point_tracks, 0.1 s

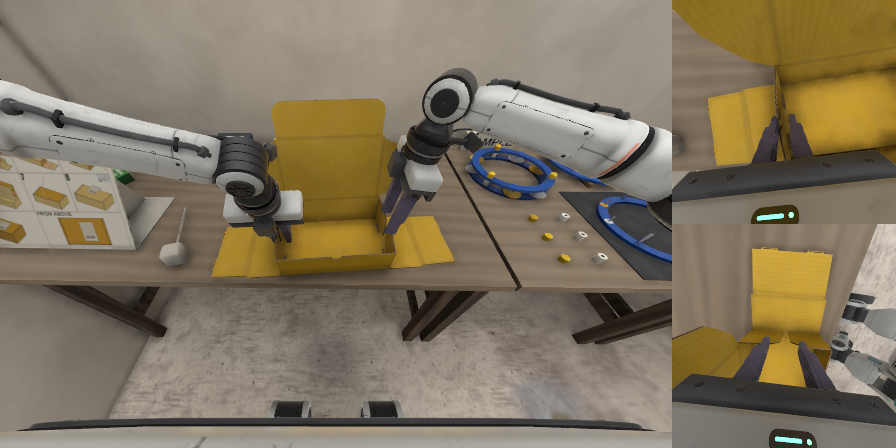R 121 -13 509, -15 64 76, 0 76 -65, 53. L -127 30 528, -2 40 92, 100 -5 5, 19. Base. Head 0 49. Camera 1240, 0 -66 -75
0: (409.3, 175.0, 0.419)
1: (385.9, 205.7, 0.533)
2: (390.8, 229.8, 0.486)
10: (268.3, 213.6, 0.418)
11: (289.4, 235.4, 0.529)
12: (272.6, 236.3, 0.527)
base: (0.000, 0.000, 0.000)
head: (0.000, 0.854)

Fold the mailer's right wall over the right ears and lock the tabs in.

0: (407.6, 182.0, 0.429)
1: (385.5, 211.2, 0.543)
2: (390.5, 235.6, 0.494)
10: (269.2, 214.9, 0.424)
11: (285.8, 236.5, 0.535)
12: (277.4, 236.9, 0.534)
